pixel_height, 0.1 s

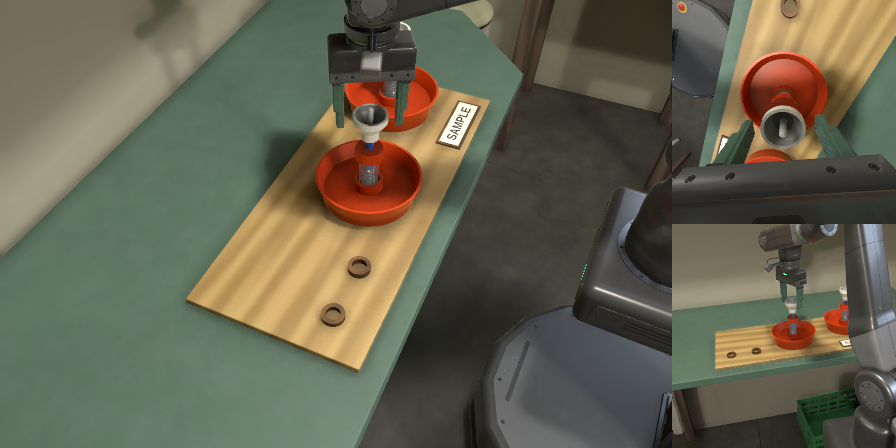R 37 555 694, 0 100 0, -100 0 -4, 73. Camera 721, -1 75 66, 100 2 0

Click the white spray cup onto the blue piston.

R370096199500500500512
